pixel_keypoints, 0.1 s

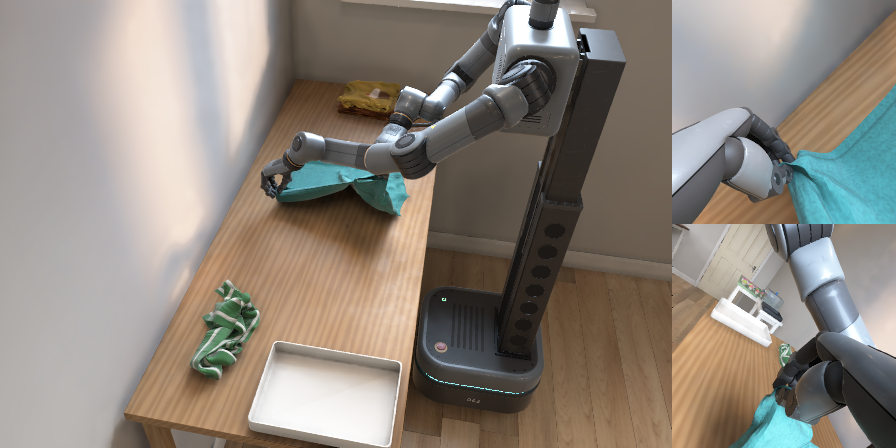R 139 -141 1684, -20 91 35, -47 23 -85, 0, tips 16 47 120, 24 58 124, 6 56 124, -13 53 121. L -173 -103 1825, -1 76 65, 93 24 -26, 0, tips 16 -45 120, 25 -59 124, 6 -58 123, -13 -53 121. Base. Camera 1208, 1 -75 -66

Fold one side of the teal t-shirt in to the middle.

R558373494551433498548436499t505523487i499482492m500492496r500500500 L440403499445452499439450499t504476487i498519492m500509496r500500500 B500500500
